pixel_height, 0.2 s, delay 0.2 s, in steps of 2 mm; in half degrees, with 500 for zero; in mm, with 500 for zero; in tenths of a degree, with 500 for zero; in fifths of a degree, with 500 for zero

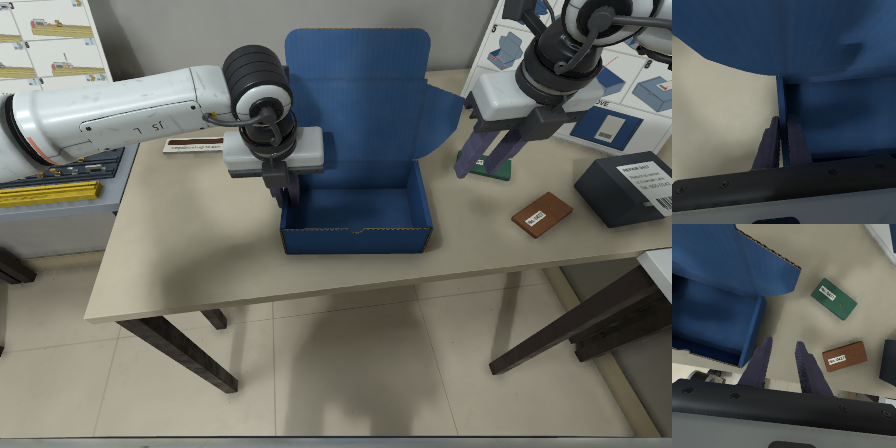R 216 357 370, -4 97 23, 99 0 17, 38. L -84 443 377, -1 97 24, 100 0 7, 12. Base. Head 0 54. Camera 1297, 0 81 59, 100 0 0

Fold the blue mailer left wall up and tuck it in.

L272193427500504500499 B500500500
